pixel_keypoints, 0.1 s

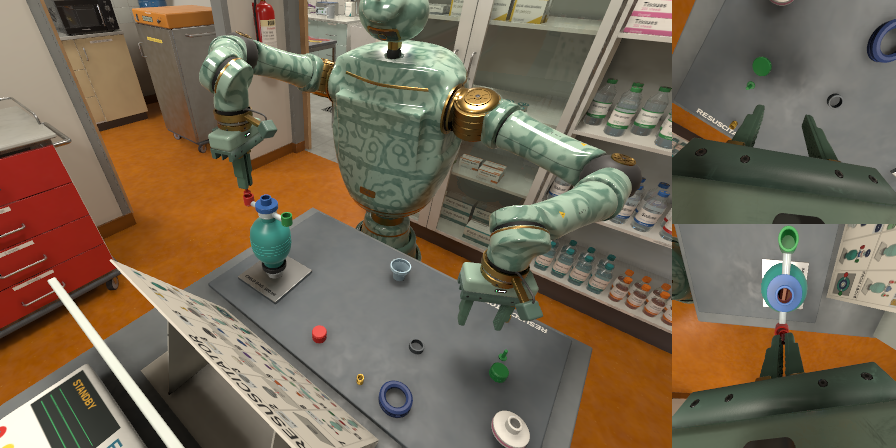R -192 -90 709, -1 80 60, -35 56 -75, 5. L 268 179 625, -1 80 60, -99 -11 12, 54. Base. Camera 625, 2 -79 -61

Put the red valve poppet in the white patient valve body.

R400354506414431510405442503 L662574500 B500500500
